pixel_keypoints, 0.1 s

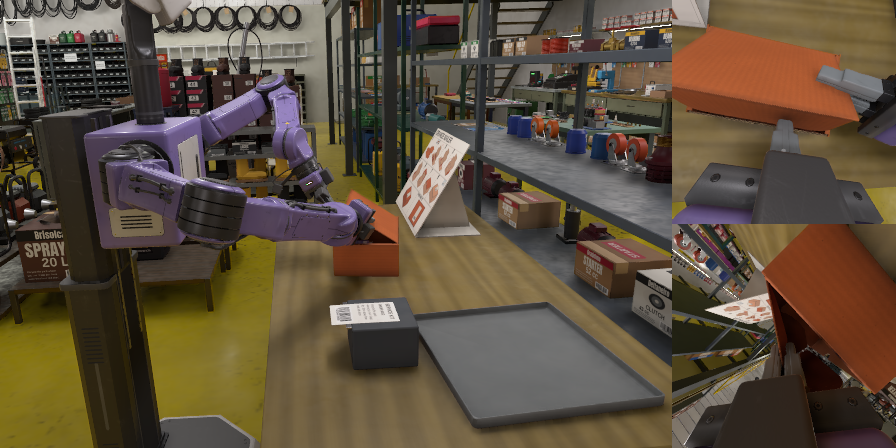R 73 -6 1291, 36 -3 93, -53 82 23, 8. L -2 -21 1343, 52 83 19, -10 28 -95, 0. Base. Camera 486, -3 -96 -28

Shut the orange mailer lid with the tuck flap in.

R511502502529492503525503502 L473434504500495504500492504 B500500500
